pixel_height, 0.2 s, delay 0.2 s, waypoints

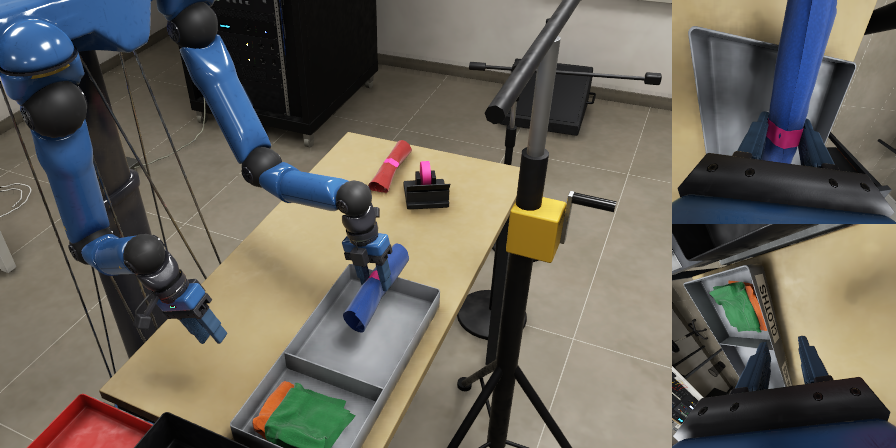R -311 1005 976, 43 90 -9, -80 42 43, 40. L 29 1052 1165, 18 98 -9, 86 -20 -46, 43. Base. Camera 1165, -4 60 80, 100 6 0

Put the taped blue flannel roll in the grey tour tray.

R210334160500500501499 L378299111499500499491 B500499500
